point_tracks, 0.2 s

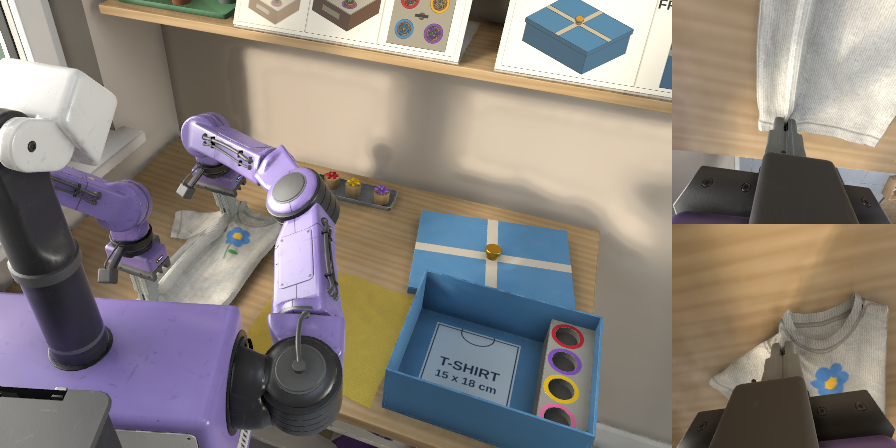R -233 -33 1302, 7 66 75, 92 25 -31, 4. L -344 130 1105, 0 77 64, 92 25 -31, 3. Base. Camera 841, 1 -77 -64
0: (215.5, 167.4, 1.213)
1: (223.0, 206.4, 1.306)
2: (232.5, 209.1, 1.299)
10: (133.9, 245.1, 1.029)
11: (153.2, 295.7, 1.102)
12: (142.8, 292.1, 1.109)
base: (0.000, 0.000, 0.000)

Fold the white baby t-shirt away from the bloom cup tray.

0: (214.8, 160.2, 1.198)
1: (224.2, 199.8, 1.292)
2: (233.6, 202.2, 1.285)
10: (132.3, 236.6, 1.014)
11: (152.4, 288.3, 1.087)
12: (143.4, 285.3, 1.093)
base: (0.000, 0.000, -0.001)
